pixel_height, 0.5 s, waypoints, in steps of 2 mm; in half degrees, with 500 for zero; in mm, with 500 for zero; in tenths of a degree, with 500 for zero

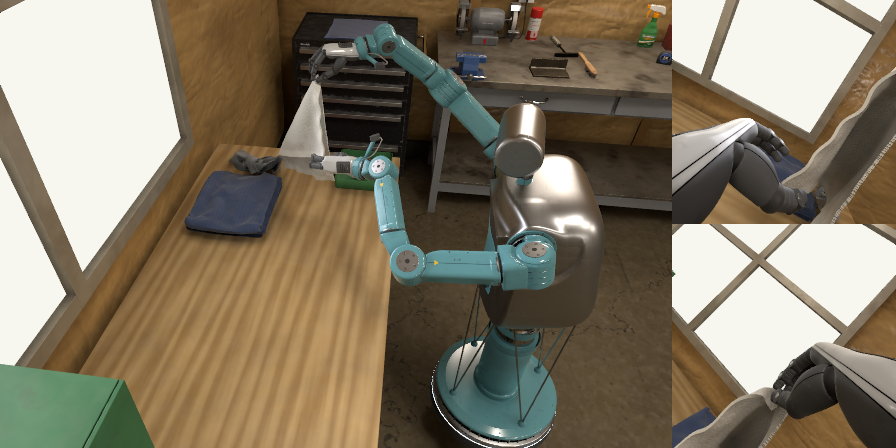R -49 627 1420, -57 82 -6, -81 -58 -9, 0, tips 18 43 122, 22 59 125, 5 56 123. L -26 837 1328, -33 32 89, 94 3 33, 53, tips 15 -14 124, 21 -81 125, 4 -82 125. Base. Camera 1979, 0 64 77, 100 -1 0

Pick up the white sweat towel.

R317077676t503531482i498475487m500491495 L321153564500500500486t500493500i500508500m500507500 B500500500
